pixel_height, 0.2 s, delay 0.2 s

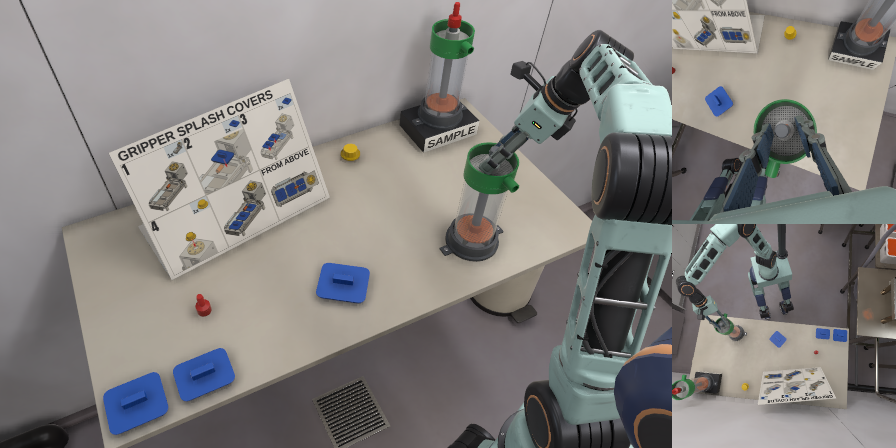R 299 739 810, -35 91 22, 54 0 84, 41. Camera 999, -1 76 65, 100 1 0

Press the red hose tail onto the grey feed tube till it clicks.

R497152273500500500501
